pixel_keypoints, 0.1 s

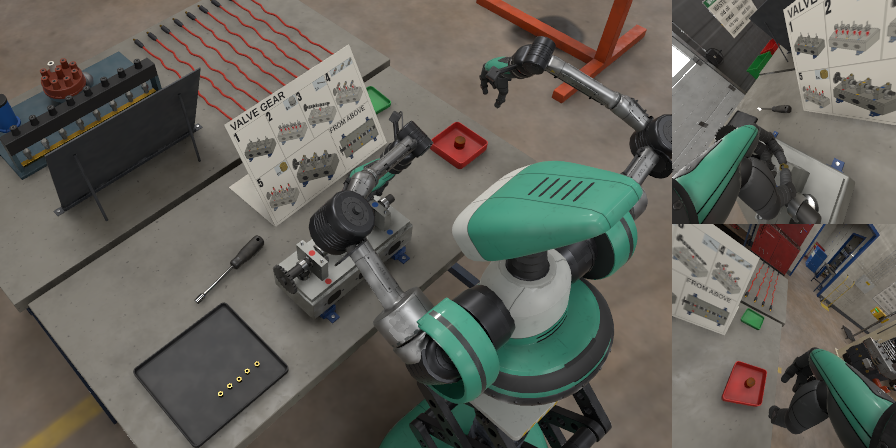R 384 -315 1682, 2 61 79, -43 -71 55, 23, tips 15 21 125, 15 73 125, 6 44 74, -10 40 66, -21 39 59. L 68 -60 1617, 2 61 79, 99 -15 9, 0, tips 18 -34 106, 19 -56 108, 6 -44 67, -10 -40 59, -21 -39 54. Base. Camera 1404, -2 -61 -80

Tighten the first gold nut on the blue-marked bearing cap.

R662251500657315501650302499t500500500i500500500m500500500r500500500l501500500 L528410501530462499524460502t500495497i501506497m500500497r500499498l500499498 B500500500
